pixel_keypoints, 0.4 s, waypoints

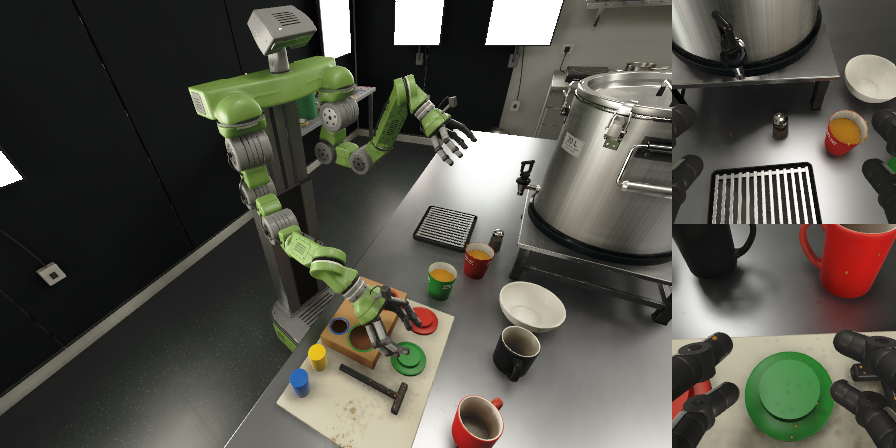R 165 267 717, 73 68 -1, -52 55 -65, 62, tips 18 -39 147, 18 39 146, -18 39 146, -18 -39 147. L 385 -227 929, 68 73 -4, -60 52 -61, 110, tips 18 63 147, 18 -63 147, -18 -63 147, -18 63 147. Base. Camera 751, -8 -79 -60

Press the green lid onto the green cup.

R538638522580667525568712520t500500500i500500500m500500500r500500500 L597346500616401497632376503t500500500i500500500m500500500r500500500 B500500500
